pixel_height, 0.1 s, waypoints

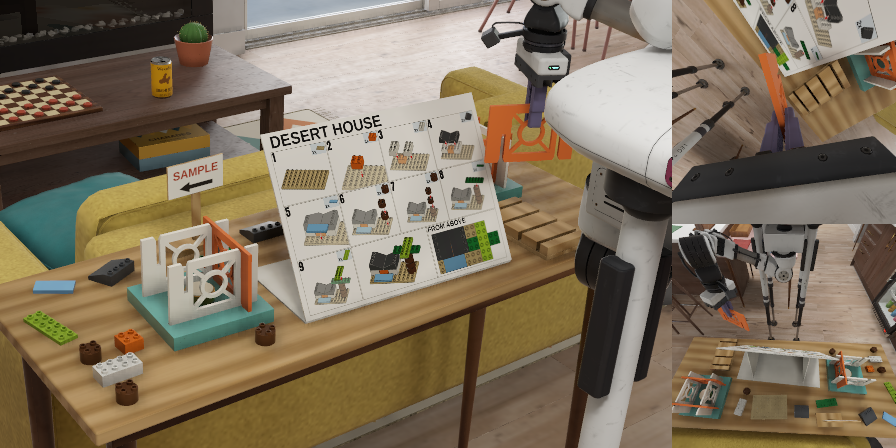R 348 661 1712, -1 100 1, -19 -1 98, 5. Camera 933, 2 45 89, 100 -4 0

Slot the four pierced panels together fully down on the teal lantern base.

R489116295499512500495
